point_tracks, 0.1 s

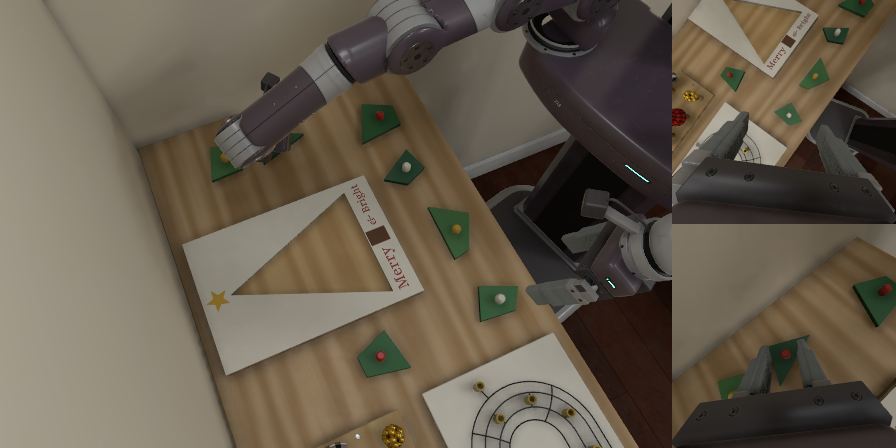R -117 -177 993, 9 -25 96, 99 12 -6, 37. L 299 59 713, -39 22 89, 64 -63 43, 94. Camera 892, 0 -42 -91
0: (257.9, 134.3, 0.877)
1: (257.8, 127.0, 0.994)
2: (287.6, 130.4, 0.991)
10: (636.9, 252.0, 0.606)
11: (575.4, 239.6, 0.738)
12: (536.5, 296.2, 0.688)

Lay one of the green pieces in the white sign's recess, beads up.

0: (261.2, 137.1, 0.906)
1: (260.6, 129.8, 1.023)
2: (289.6, 133.1, 1.020)
10: (636.9, 252.1, 0.606)
11: (575.4, 239.7, 0.738)
12: (536.5, 296.3, 0.688)
